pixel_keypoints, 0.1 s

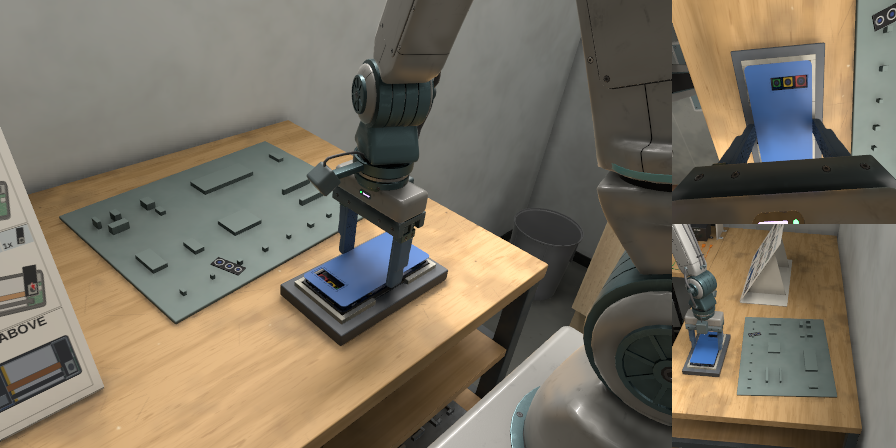R 44 46 709, -7 83 56, -67 -45 58, 75. Camera 479, 7 -82 -56

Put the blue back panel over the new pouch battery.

R543433503559580504510528501
